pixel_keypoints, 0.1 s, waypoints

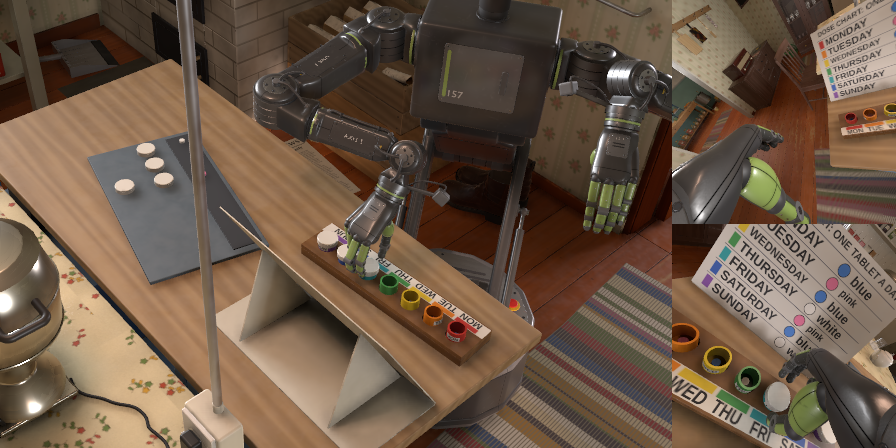R 68 74 1716, -4 74 67, -70 46 -55, 51, tips 15 14 124, 23 80 125, 6 80 125, -10 40 65, -21 39 58. L 454 -36 1531, -4 74 67, 26 -64 72, 96, tips 15 12 123, 21 -106 124, 4 -106 125, -13 -107 122, -28 -104 102. Base. Camera 1262, 4 -74 -67

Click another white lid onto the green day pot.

R492447517503502517477529516t500500500i500501500m500500500r500500502l500500502 L771387500756438500752499500 B500500500
